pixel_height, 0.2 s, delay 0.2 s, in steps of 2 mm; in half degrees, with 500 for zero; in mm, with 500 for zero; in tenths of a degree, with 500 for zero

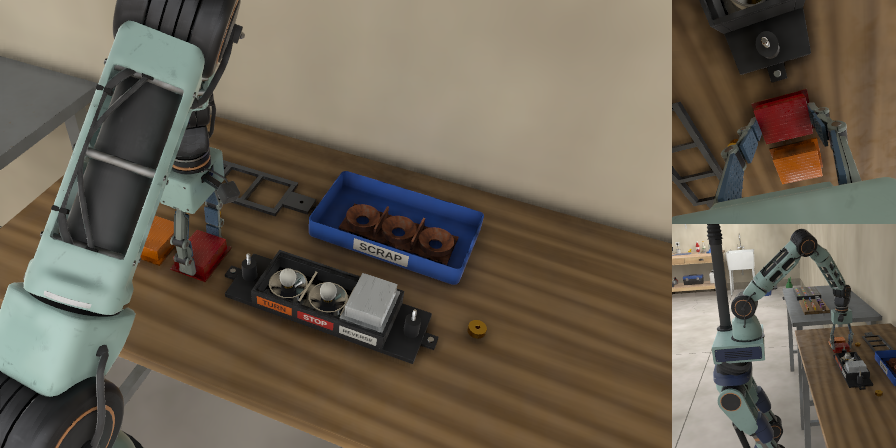R -197 770 758, -1 100 0, -39 0 -92, 73. Base. Camera 1660, 3 68 73, 100 -4 0

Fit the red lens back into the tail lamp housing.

R198236457500500500489 B500500500
